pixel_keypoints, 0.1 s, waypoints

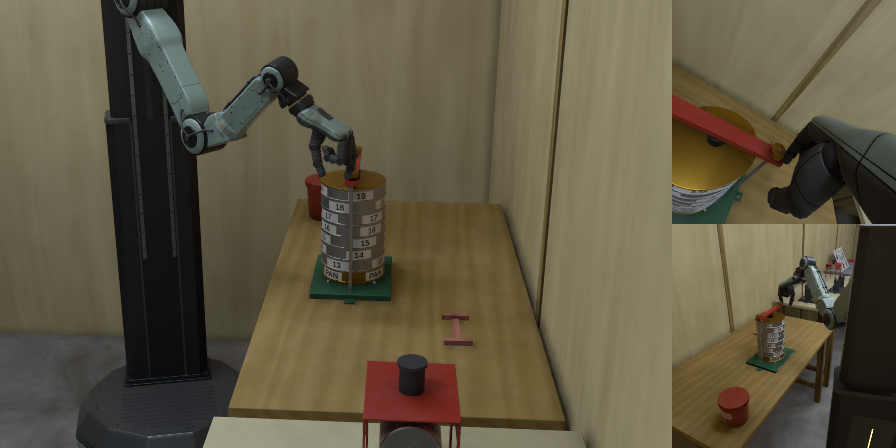R -6 -127 2198, 1 94 34, 97 8 -25, 25, tips 19 27 149, 19 91 150, 8 53 90, -14 48 80. Base. Camera 985, 0 -94 -35

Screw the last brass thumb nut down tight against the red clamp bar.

R497342511490414510503415512t500500500i502482498m500500500r500500499 B500500499
